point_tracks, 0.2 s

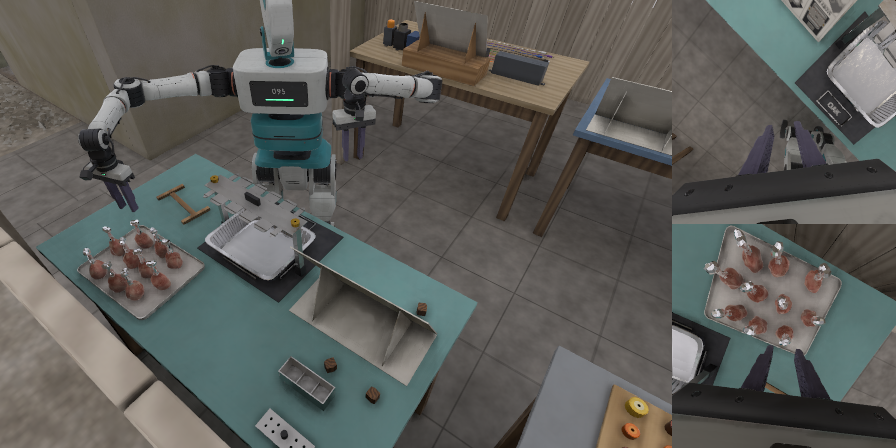R -694 -61 1342, 1 70 71, -94 -23 24, 39. L 57 -232 1362, 0 72 69, -96 20 -20, 38. Base. Camera 1091, -1 -71 -70
0: (112.4, 176.6, 1.257)
1: (134.3, 206.8, 1.335)
2: (119.7, 202.9, 1.350)
10: (352.9, 122.7, 1.279)
11: (343.7, 155.8, 1.356)
12: (360.1, 152.9, 1.368)
base: (0.000, 0.000, 0.000)

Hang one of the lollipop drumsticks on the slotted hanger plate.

0: (114.4, 183.0, 1.274)
1: (135.6, 212.8, 1.351)
2: (121.4, 208.7, 1.366)
10: (353.2, 122.1, 1.280)
11: (344.1, 155.0, 1.358)
12: (360.5, 152.0, 1.370)
